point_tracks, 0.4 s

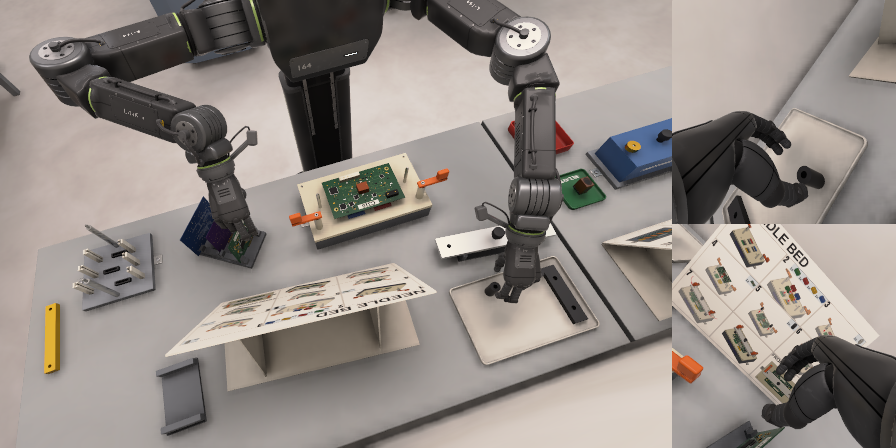R -176 -3 696, 7 46 88, 30 83 -46, 36, tips 13 15 105, 20 64 105, 6 64 105, -9 34 55, -18 33 50. L 341 119 717, 7 46 88, 5 -89 46, 44, tips 13 -11 104, 20 -67 106, 6 -68 105, -8 -34 56, -18 -32 50. Base. Camera 794, -7 -46 -89
0: (226.8, 188.6, 0.590)
1: (244.9, 210.0, 0.709)
2: (250.1, 233.2, 0.683)
3: (0.013, 0.015, 0.105)
4: (0.020, 0.064, 0.105)
5: (0.006, 0.064, 0.105)
6: (-0.009, 0.034, 0.055)
7: (-0.018, 0.033, 0.050)
10: (523.1, 258.9, 0.610)
11: (496.8, 265.9, 0.731)
12: (502.1, 295.4, 0.702)
13: (0.013, -0.011, 0.104)
14: (0.020, -0.067, 0.106)
15: (0.006, -0.068, 0.105)
16: (-0.008, -0.034, 0.056)
17: (-0.018, -0.032, 0.050)
base: (0.000, 0.000, 0.000)

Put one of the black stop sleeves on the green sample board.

10: (517.6, 264.6, 0.638)
11: (493.6, 273.3, 0.756)
12: (497.5, 296.0, 0.732)
13: (0.013, -0.019, 0.105)
14: (0.020, -0.060, 0.106)
15: (0.006, -0.061, 0.105)
16: (-0.009, -0.034, 0.055)
17: (-0.017, -0.032, 0.050)
